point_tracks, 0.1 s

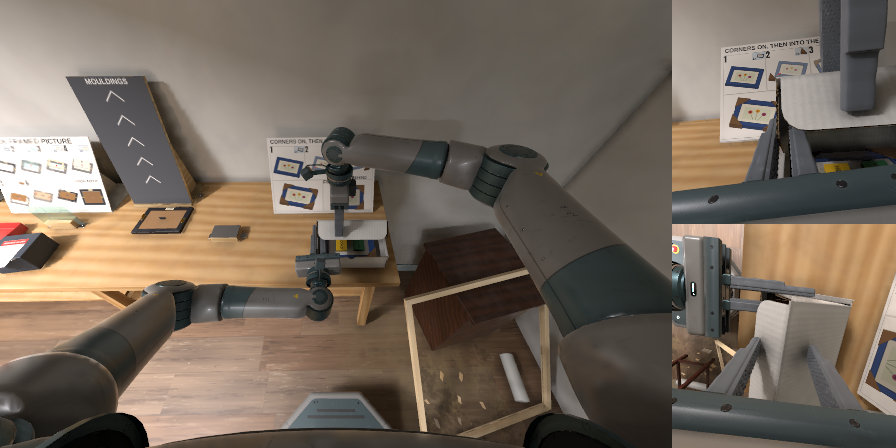R 8 0 730, 0 69 72, -1 -72 69, 65. L -59 18 779, -5 -72 69, 100 -7 0, 13. Base. Head 0 48. Camera 713, 0 -67 -75
0: (338.0, 192.6, 0.643)
1: (337.9, 233.1, 0.700)
2: (337.4, 213.4, 0.759)
10: (317.5, 258.2, 0.696)
11: (322.4, 228.1, 0.779)
12: (312.5, 228.8, 0.779)
base: (0.000, 0.000, 0.000)
head: (0.001, 0.839)

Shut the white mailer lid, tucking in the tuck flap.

0: (338.3, 189.4, 0.632)
1: (338.1, 232.0, 0.682)
2: (337.8, 213.3, 0.744)
10: (317.4, 258.6, 0.695)
11: (322.3, 228.5, 0.778)
12: (312.4, 229.3, 0.778)
